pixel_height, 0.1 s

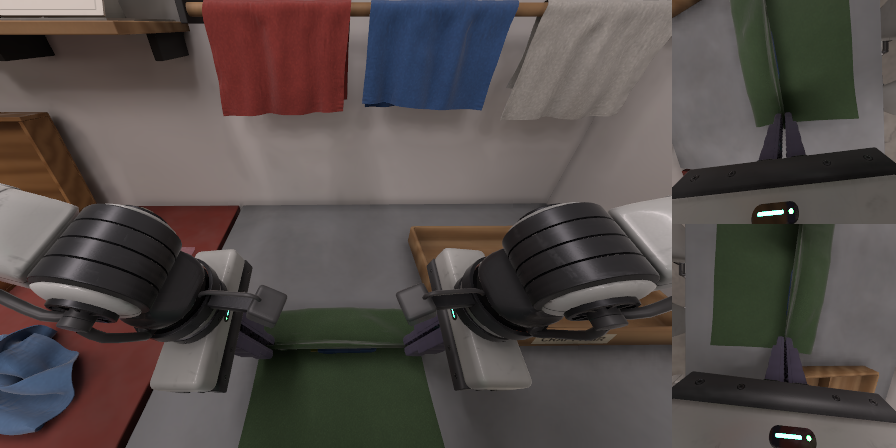R 114 369 201, -16 94 29, 0 -29 96, 3. L -105 370 200, 16 95 29, 0 29 -96, 7. Base. Camera 411, 0 60 80, 100 0 0

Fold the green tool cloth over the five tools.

R415352036496500499501 L262353035496500501498 B500500500
